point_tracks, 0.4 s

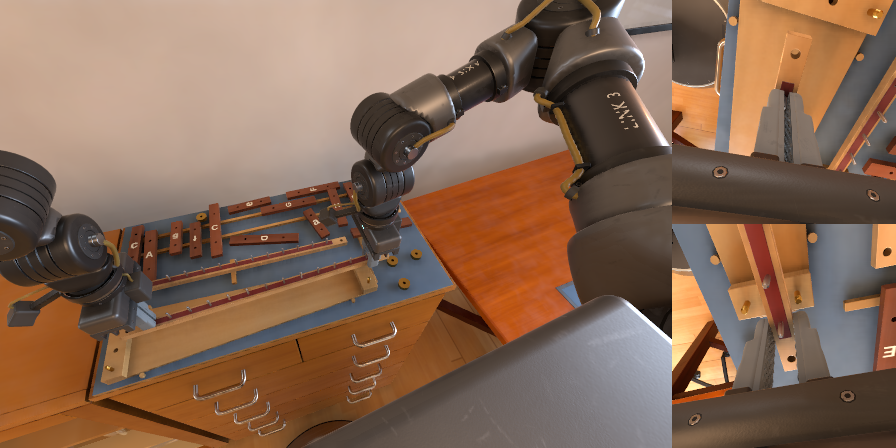R 70 66 599, 0 65 76, -33 -72 61, 17. L -322 163 497, 1 64 77, -33 -72 61, 3. Base. Camera 1523, 0 -65 -76
0: (375.0, 216.3, 0.508)
1: (372.8, 262.7, 0.588)
2: (365.6, 248.5, 0.610)
10: (101.8, 284.9, 0.405)
11: (145.8, 312.9, 0.504)
12: (144.9, 325.2, 0.490)
base: (0.000, 0.000, 0.000)

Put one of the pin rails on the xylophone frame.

0: (360.7, 237.7, 0.484)
1: (358.8, 279.3, 0.569)
2: (354.9, 270.9, 0.581)
10: (67.2, 319.6, 0.379)
11: (119.6, 343.5, 0.476)
12: (118.5, 355.6, 0.464)
